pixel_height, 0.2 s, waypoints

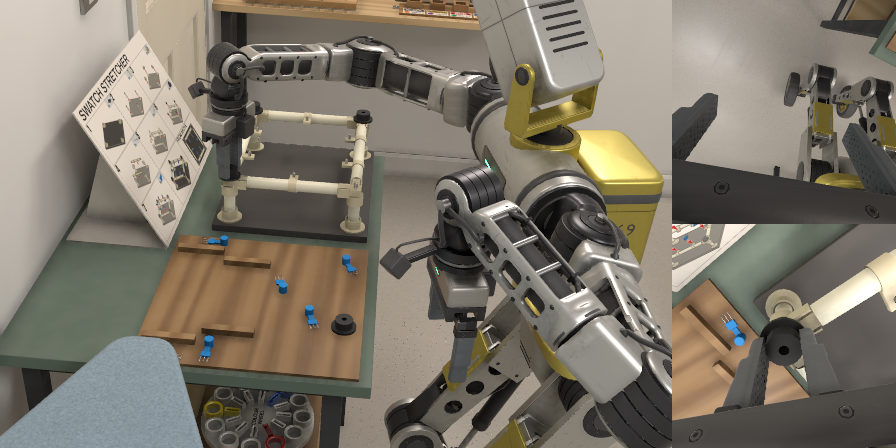R -159 795 1451, 0 100 0, 44 0 90, 28. L 175 696 850, 0 100 0, -11 0 99, 110. Base. Camera 920, 3 53 85, 100 -5 0

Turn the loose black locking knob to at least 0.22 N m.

R229167124501560499472 L446339223
